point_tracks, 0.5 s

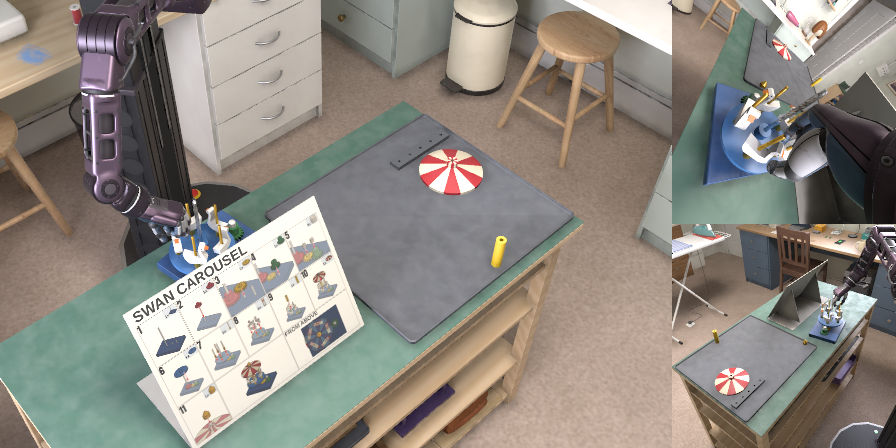R -327 23 1693, 7 71 70, 97 -21 12, 18, tips 12 18 104, 12 61 105, 6 36 59, -8 34 54, -17 32 48. Base. Camera 2197, 0 -68 -74
0: (160.9, 190.4, 1.609)
1: (164.1, 236.3, 1.691)
2: (182.7, 232.4, 1.695)
3: (0.012, 0.018, 0.104)
4: (0.012, 0.061, 0.105)
5: (0.006, 0.036, 0.059)
6: (-0.008, 0.034, 0.054)
7: (-0.017, 0.032, 0.048)
base: (0.000, 0.000, 0.000)

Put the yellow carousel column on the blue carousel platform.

0: (157.3, 171.5, 1.572)
1: (160.3, 219.3, 1.653)
2: (179.2, 215.5, 1.658)
3: (0.012, 0.019, 0.104)
5: (0.005, 0.036, 0.062)
6: (-0.008, 0.034, 0.055)
7: (-0.018, 0.033, 0.050)
